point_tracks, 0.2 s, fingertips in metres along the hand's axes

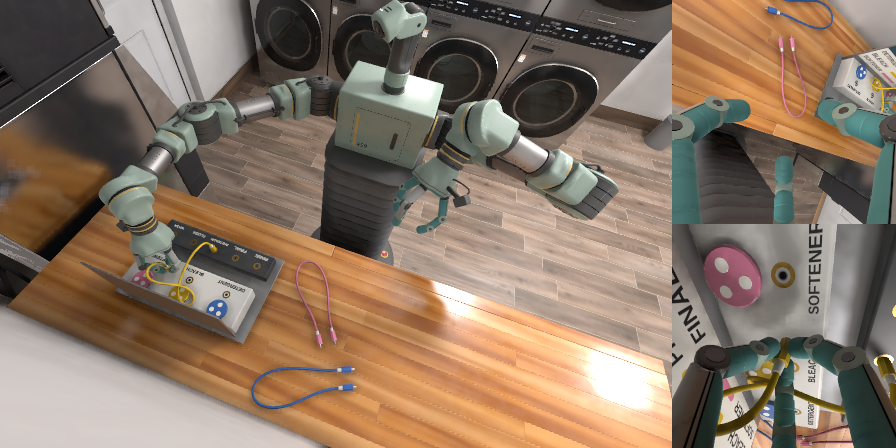R -445 114 794, -4 71 70, 80 -39 45, 9, tips 0 -13 145, 10 6 145, -11 7 145. L 155 -11 673, -47 75 46, -59 11 -80, 66, tips 0 41 143, 35 -20 143, -35 -20 143. Base. Camera 866, 8 -53 -85
0: (148.7, 234.8, 0.710)
1: (160.8, 268.5, 0.787)
2: (172.4, 263.5, 0.800)
3 thumb: (0.000, -0.013, 0.145)
4 index: (0.010, 0.006, 0.145)
5 middle: (-0.011, 0.007, 0.145)
10: (437.8, 174.0, 0.618)
11: (395.9, 220.3, 0.639)
12: (411.7, 216.5, 0.707)
13 thumb: (0.000, 0.041, 0.143)
14 index: (0.035, -0.020, 0.143)
15 middle: (-0.035, -0.020, 0.143)
base: (0.000, 0.000, 0.000)

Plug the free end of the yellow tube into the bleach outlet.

0: (161.4, 240.7, 0.704)
1: (172.8, 273.9, 0.782)
2: (183.4, 269.2, 0.794)
3 thumb: (0.000, 0.006, 0.134)
4 index: (-0.013, -0.007, 0.128)
5 middle: (0.012, -0.008, 0.128)
10: (437.9, 174.2, 0.618)
11: (396.0, 220.5, 0.639)
12: (411.7, 216.7, 0.707)
13 thumb: (0.000, 0.041, 0.144)
14 index: (0.035, -0.021, 0.144)
15 middle: (-0.036, -0.020, 0.143)
